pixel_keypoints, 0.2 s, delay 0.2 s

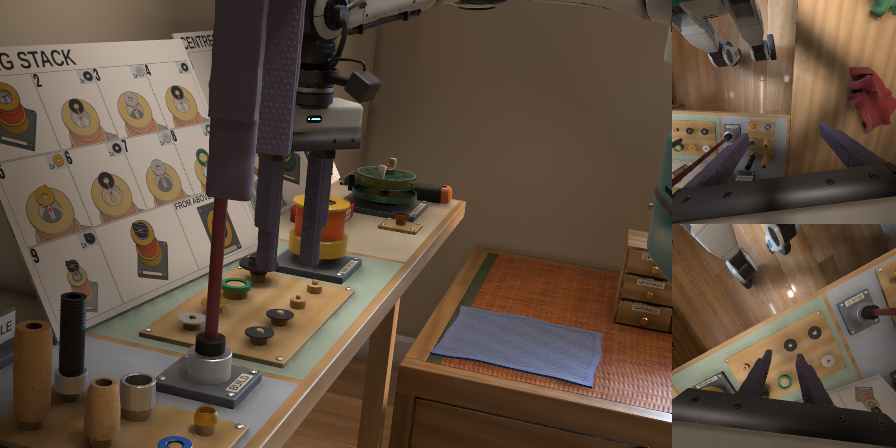R -51 33 1025, -10 96 26, -80 8 -59, 44. L -50 -43 585, -10 96 26, -10 25 -96, 128. Base. Camera 380, 10 -96 -26

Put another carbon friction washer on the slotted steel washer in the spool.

R456428491471588490420598491 L435115500 B500500500
